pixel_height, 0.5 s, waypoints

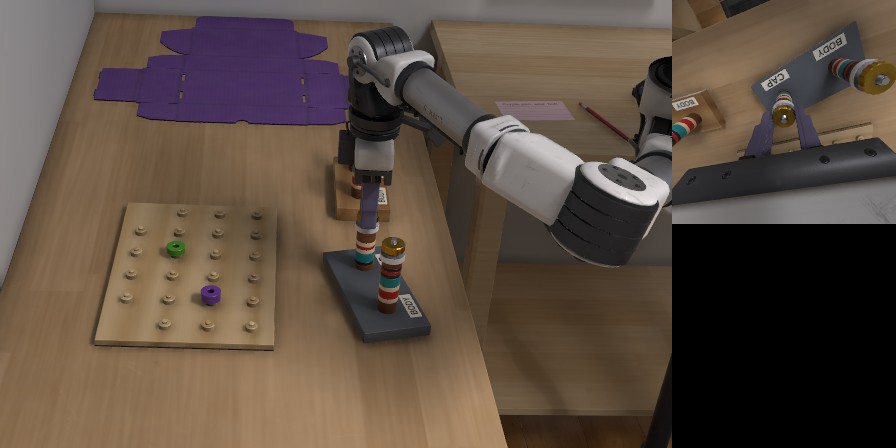R 90 761 1272, 1 100 0, -1 0 -100, 29. Base. Camera 866, 3 52 85, 100 -6 0

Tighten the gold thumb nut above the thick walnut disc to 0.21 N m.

R367211105501529500486
